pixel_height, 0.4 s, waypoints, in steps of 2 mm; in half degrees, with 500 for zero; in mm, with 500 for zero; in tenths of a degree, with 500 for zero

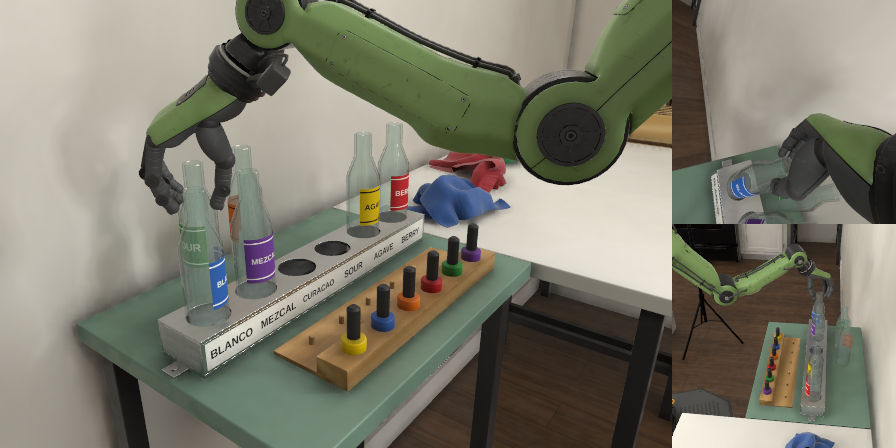R -160 217 600, -1 98 18, -100 0 -3, 32, tips 15 23 124, 21 71 125, 4 69 125, -13 72 122. Base. Camera 1237, 0 38 92, 100 1 0

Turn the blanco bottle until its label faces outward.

R194199510517478502501t500501500i500500500m500501500r500500500 B500500500
